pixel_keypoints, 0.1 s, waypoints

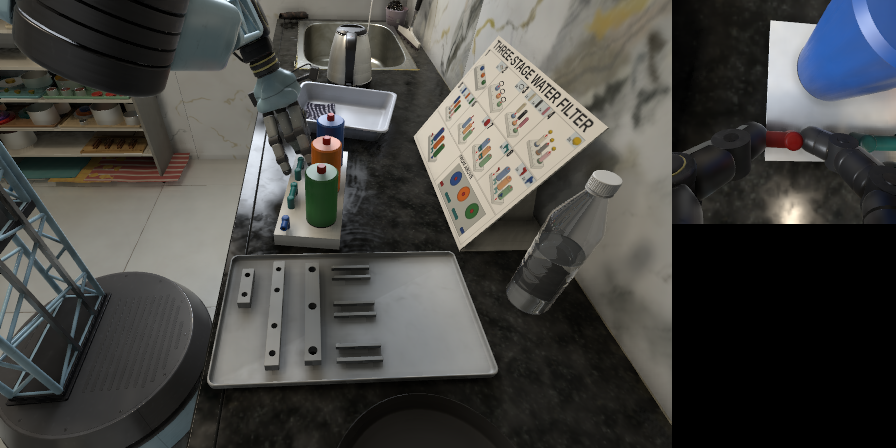R -77 -193 871, 38 74 55, -8 62 -78, 23, tips 0 -24 174, 30 94 176, 0 22 177, -30 94 176. Base. Camera 516, 3 -72 -69

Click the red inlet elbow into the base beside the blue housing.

R444305497467372492466380504t500506499i500501500m500488497r500500500 B500500500
